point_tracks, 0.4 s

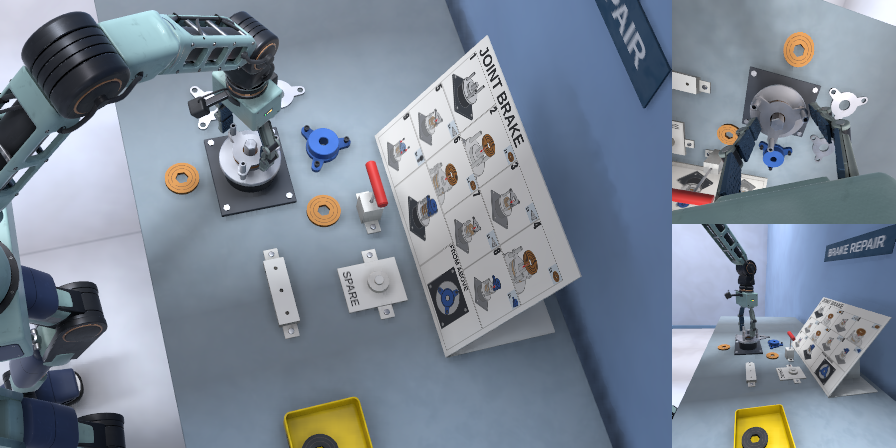R -148 -136 1688, -9 42 90, -70 -67 24, 86. Base. Camera 2384, 9 -43 -90
0: (245.7, 102.1, 1.580)
1: (267.1, 161.4, 1.675)
2: (223.4, 119.8, 1.701)
base: (0.000, 0.000, 0.000)

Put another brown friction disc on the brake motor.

0: (245.8, 100.8, 1.576)
1: (268.5, 161.6, 1.671)
2: (222.1, 117.4, 1.698)
